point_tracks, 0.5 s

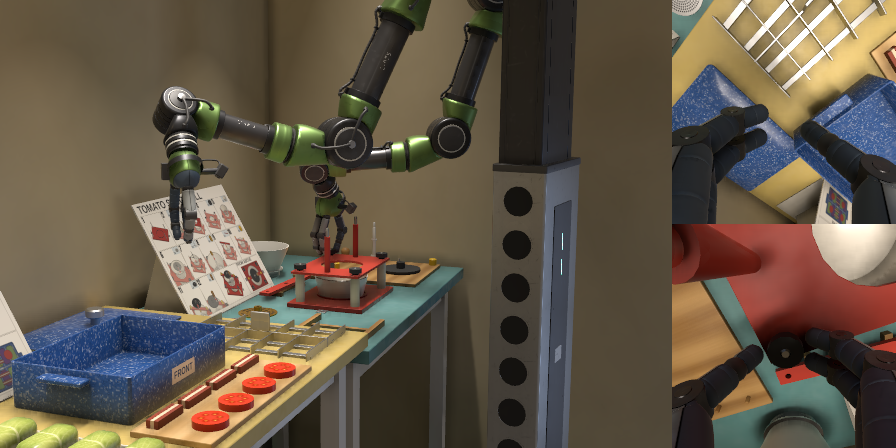R -15 63 2311, -1 99 16, -61 12 -79, 35, tips 0 -26 146, 12 26 147, -12 25 146. L -283 16 1674, 0 99 16, 36 15 -92, 27, tips 0 23 145, 12 -21 147, -12 -21 147. Base. Camera 536, 0 -99 -16
0: (329.4, 201.6, 2.292)
1: (335.4, 245.9, 2.333)
2: (322.6, 248.9, 2.290)
3: (0.000, -0.026, 0.146)
4: (0.012, 0.026, 0.147)
5: (-0.012, 0.025, 0.146)
10: (183.0, 168.0, 1.655)
11: (187.2, 233.6, 1.652)
12: (182.0, 229.7, 1.696)
13: (0.000, 0.023, 0.145)
14: (0.012, -0.021, 0.147)
15: (-0.012, -0.021, 0.147)
base: (0.000, 0.000, 0.000)

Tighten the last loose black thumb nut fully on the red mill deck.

0: (329.3, 200.6, 2.291)
1: (332.1, 244.6, 2.336)
2: (326.0, 248.3, 2.284)
3: (0.000, -0.027, 0.146)
4: (0.012, 0.025, 0.147)
5: (-0.012, 0.025, 0.147)
10: (182.9, 168.0, 1.655)
11: (187.1, 233.6, 1.653)
12: (181.9, 229.7, 1.696)
13: (0.000, 0.022, 0.146)
